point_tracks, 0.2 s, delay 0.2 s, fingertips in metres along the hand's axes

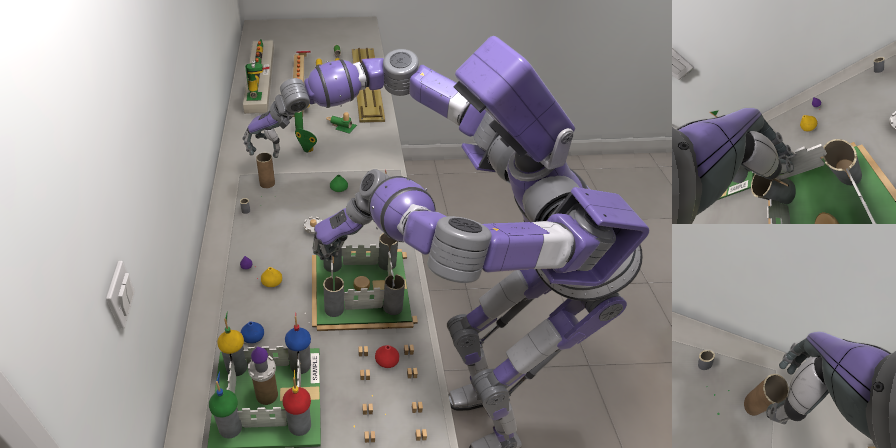R -211 -211 1677, 2 72 69, -96 -19 22, 56, tips 15 11 124, 23 82 126, 6 82 125, -10 41 66. L -11 67 1358, 0 70 71, 98 -15 15, 0, tips 15 -39 125, 24 -51 126, 6 -55 125, -10 -42 57. Base. Camera 1976, -2 -72 -69
0: (258.2, 115.6, 1.594)
1: (274.9, 152.7, 1.669)
2: (250.6, 148.5, 1.685)
3 thumb: (0.015, 0.011, 0.124)
4 index: (0.023, 0.082, 0.126)
5 middle: (0.006, 0.082, 0.125)
6 ring: (-0.010, 0.041, 0.066)
10: (330.2, 215.3, 1.272)
11: (334.6, 250.8, 1.359)
12: (326.3, 252.2, 1.356)
13 thumb: (0.015, -0.039, 0.125)
14 index: (0.024, -0.051, 0.126)
15 middle: (0.006, -0.055, 0.125)
16 ring: (-0.010, -0.042, 0.057)
base: (0.000, 0.000, 0.000)

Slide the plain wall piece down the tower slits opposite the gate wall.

0: (258.2, 115.6, 1.594)
1: (274.9, 152.7, 1.669)
2: (250.5, 148.5, 1.685)
5 middle: (0.006, 0.081, 0.125)
10: (330.9, 220.1, 1.282)
11: (335.3, 255.0, 1.369)
12: (327.1, 256.4, 1.366)
13 thumb: (0.017, -0.048, 0.122)
14 index: (0.023, -0.051, 0.125)
15 middle: (0.006, -0.052, 0.124)
